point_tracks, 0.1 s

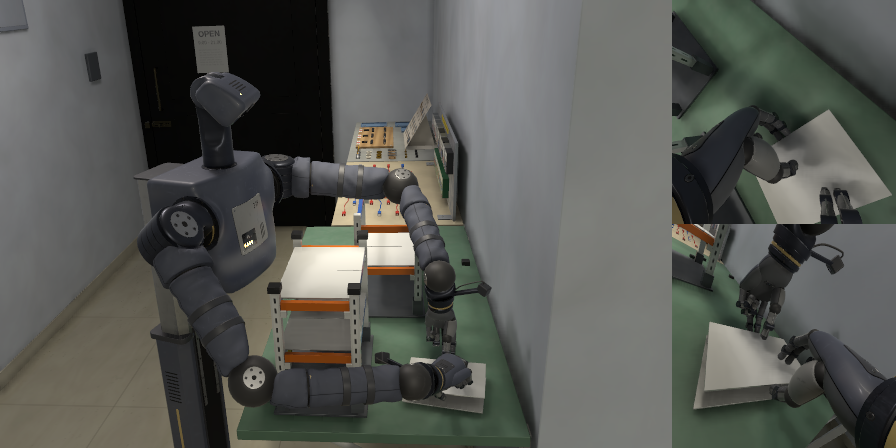R 258 367 1377, 27 67 69, 63 -66 40, 41, tips 15 19 124, 24 74 125, 6 74 125, -10 40 66, -21 39 60. L 271 326 1477, -4 99 -11, -24 -12 -96, 40, tips 15 -19 124, 23 -74 125, 6 -74 126, -10 -40 66, -21 -39 60. Base. Camera 903, -4 -93 -36
0: (440.9, 357.2, 1.294)
1: (441.1, 395.0, 1.365)
2: (456.0, 374.5, 1.389)
3: (0.015, 0.019, 0.124)
4: (0.024, 0.074, 0.125)
5: (0.006, 0.074, 0.125)
6: (-0.010, 0.040, 0.066)
7: (-0.021, 0.039, 0.060)
10: (447.2, 307.4, 1.490)
11: (445.7, 358.3, 1.448)
12: (447.1, 355.9, 1.506)
13: (0.015, -0.019, 0.124)
14: (0.023, -0.074, 0.125)
15: (0.006, -0.074, 0.126)
16: (-0.010, -0.040, 0.066)
17: (-0.021, -0.039, 0.060)
base: (0.000, 0.000, 0.000)

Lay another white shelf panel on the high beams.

0: (441.1, 346.2, 1.285)
1: (443.2, 382.2, 1.359)
2: (454.6, 366.6, 1.377)
3: (0.019, 0.026, 0.123)
6: (-0.010, 0.040, 0.065)
10: (447.5, 298.6, 1.477)
11: (446.1, 349.4, 1.441)
12: (447.2, 348.0, 1.485)
14: (0.023, -0.070, 0.125)
15: (0.006, -0.070, 0.125)
